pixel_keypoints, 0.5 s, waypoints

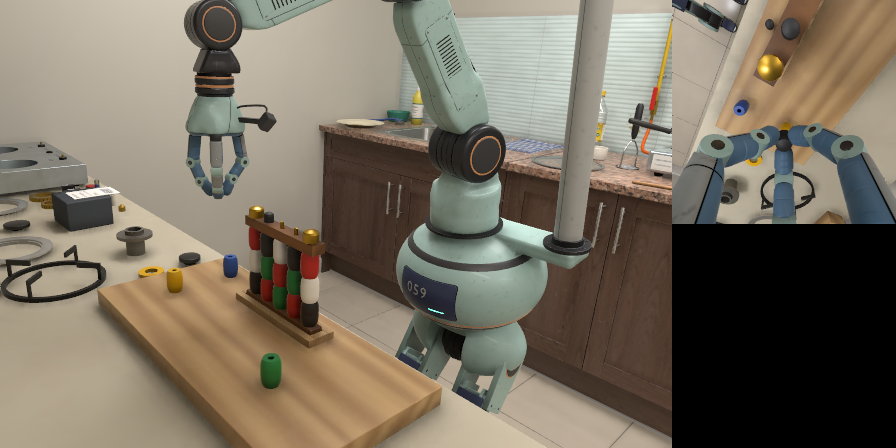R -193 -59 862, -4 95 31, -75 18 -63, 10, tips 0 -13 146, 11 6 146, -11 6 146. Base. Camera 450, 4 -95 -31

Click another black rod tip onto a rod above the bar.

R441345416446463416436466422t500510495i487492492m513493493 B500500500
